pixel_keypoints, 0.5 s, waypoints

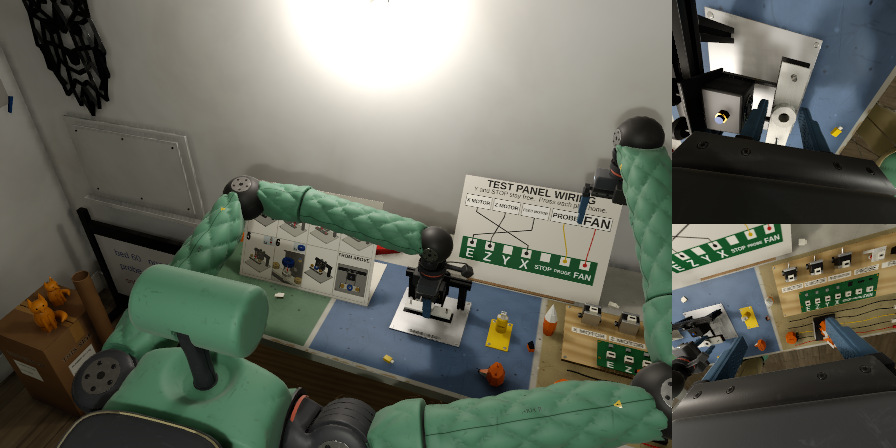R 610 -3 1153, 5 80 59, 92 20 -34, 110. L 244 216 1358, 5 80 60, -39 57 -73, 43. Base. Camera 1078, -5 -80 -60

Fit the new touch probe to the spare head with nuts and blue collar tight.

R786428500 L572549489569614488572589490 B500500500
